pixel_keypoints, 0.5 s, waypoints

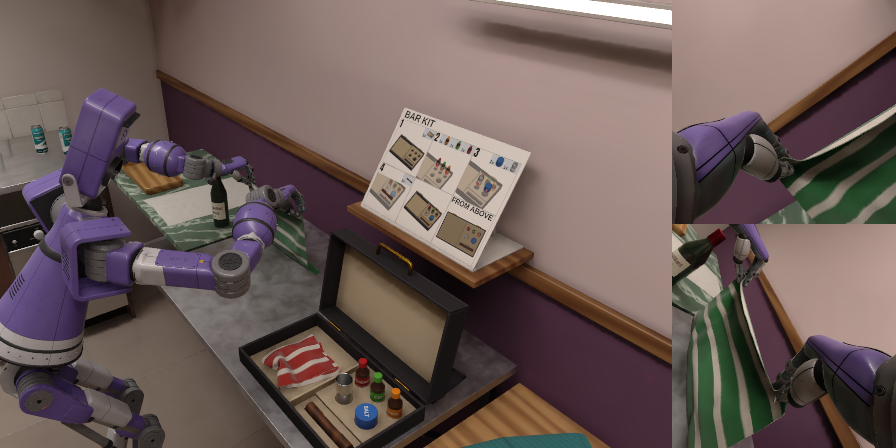R -128 -40 1815, 47 56 69, 5 -79 61, 0, tips 12 40 124, 24 47 125, 3 51 126, -12 47 122. L -301 -152 2021, 46 55 70, -66 74 -14, 0, tips 16 -40 125, 20 -51 126, 4 -48 126, -12 -47 121. Base. Camera 1077, 0 -88 -48

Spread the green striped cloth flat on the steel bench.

R439447500459484500460476500t505523490i495488494m501492496r500501500 L395404500413438500417432500t501477490i499515494m501508496 B500500500
